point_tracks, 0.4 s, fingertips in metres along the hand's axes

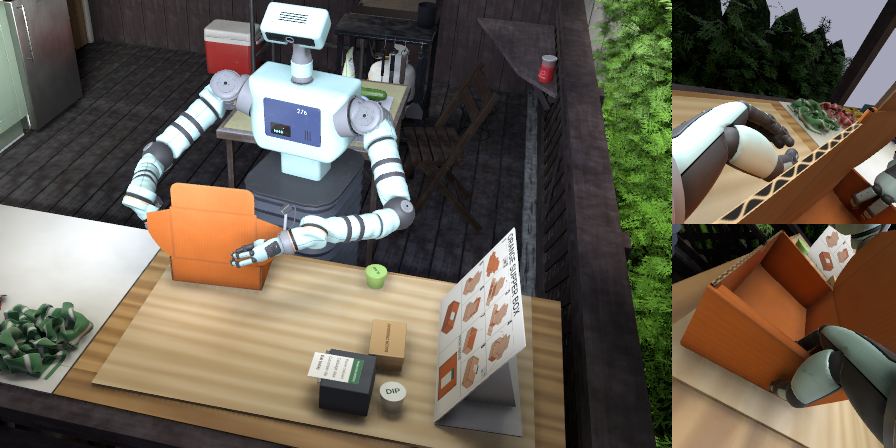R -430 93 2009, -1 83 55, 93 20 -30, 4, tips 9 30 103, 18 45 104, 0 50 103. L -251 73 1844, -87 8 50, 40 -50 77, 9, tips 14 -36 100, 17 -53 103, 4 -62 104. Base. Camera 1263, 4 -83 -56
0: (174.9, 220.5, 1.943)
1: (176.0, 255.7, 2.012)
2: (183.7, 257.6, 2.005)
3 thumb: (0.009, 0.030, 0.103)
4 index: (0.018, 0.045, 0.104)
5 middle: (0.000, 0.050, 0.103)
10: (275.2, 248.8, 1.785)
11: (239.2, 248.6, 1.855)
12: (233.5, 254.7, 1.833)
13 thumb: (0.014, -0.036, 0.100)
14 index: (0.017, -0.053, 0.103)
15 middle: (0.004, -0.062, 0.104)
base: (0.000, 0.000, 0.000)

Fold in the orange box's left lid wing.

0: (174.9, 221.0, 1.943)
1: (176.7, 256.3, 2.013)
2: (183.0, 257.9, 2.007)
3 thumb: (0.018, 0.054, 0.091)
4 index: (0.016, 0.035, 0.099)
5 middle: (0.004, 0.034, 0.093)
10: (272.2, 248.8, 1.784)
11: (238.2, 246.5, 1.862)
12: (228.4, 257.1, 1.823)
13 thumb: (0.012, -0.019, 0.105)
14 index: (0.017, -0.061, 0.105)
15 middle: (0.004, -0.062, 0.105)
